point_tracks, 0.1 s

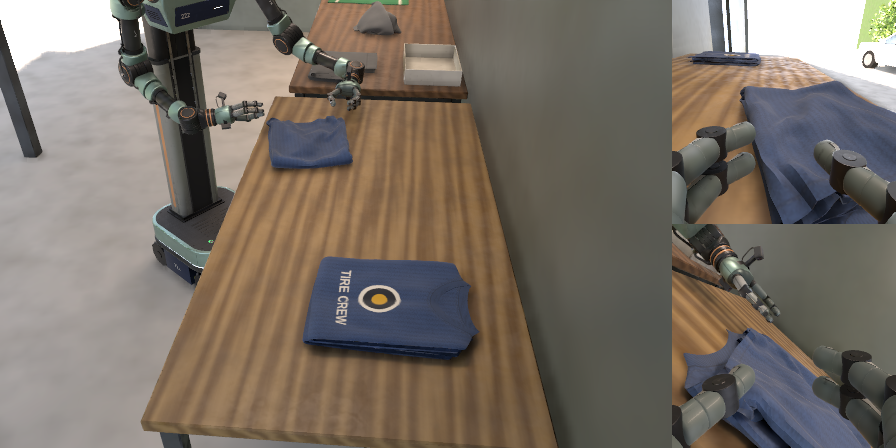R -262 -384 2001, 99 -15 8, 6 -17 -98, 39, tips 0 -29 146, 12 28 147, -12 27 147. L 21 -421 2061, -22 65 -73, -98 -13 18, 40, tips 0 29 146, 12 -28 147, -12 -28 147. Base. Camera 924, 0 -82 -58
0: (222.8, 114.9, 1.991)
1: (258.7, 113.3, 2.030)
2: (257.4, 107.0, 1.972)
3: (0.000, -0.029, 0.146)
4: (0.012, 0.028, 0.147)
5: (-0.012, 0.027, 0.147)
10: (347.9, 86.4, 2.148)
11: (332.6, 102.1, 2.066)
12: (349.3, 103.7, 2.055)
13: (0.000, 0.029, 0.146)
14: (0.012, -0.028, 0.147)
15: (-0.012, -0.028, 0.147)
base: (0.000, 0.000, 0.000)

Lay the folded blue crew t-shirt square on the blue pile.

0: (222.8, 114.9, 1.992)
1: (258.7, 113.3, 2.031)
2: (257.4, 107.0, 1.972)
5: (-0.012, 0.028, 0.147)
10: (348.0, 86.2, 2.148)
11: (332.7, 101.8, 2.066)
12: (349.4, 103.4, 2.055)
13: (0.000, 0.030, 0.146)
